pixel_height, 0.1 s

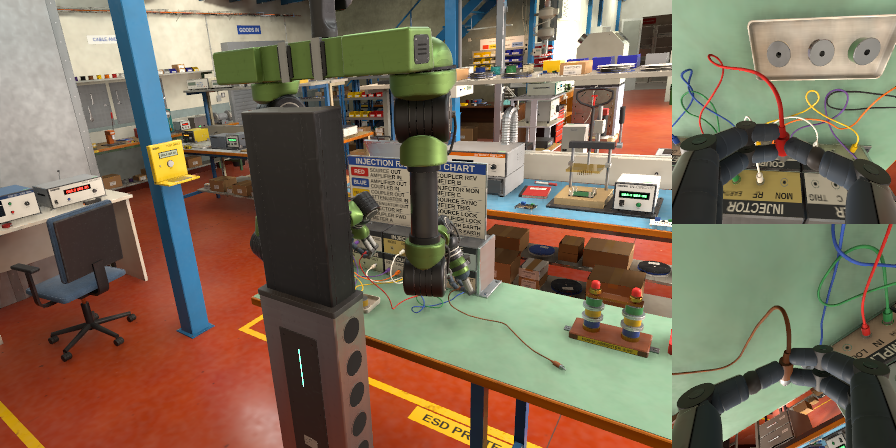R 350 736 1360, 22 92 33, -37 -23 90, 4, tips 0 -9 126, 12 13 130, -12 12 131. L 46 666 1545, 18 96 20, -75 1 66, 4, tips 0 9 127, 12 -12 131, -12 -12 132. Base. Camera 838, -3 33 94, 100 9 0

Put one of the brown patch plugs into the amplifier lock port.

R452285092492459498496t500513492i500488493m500485491 L364255172500500500496t500487492i500514491m500515490 B500500500
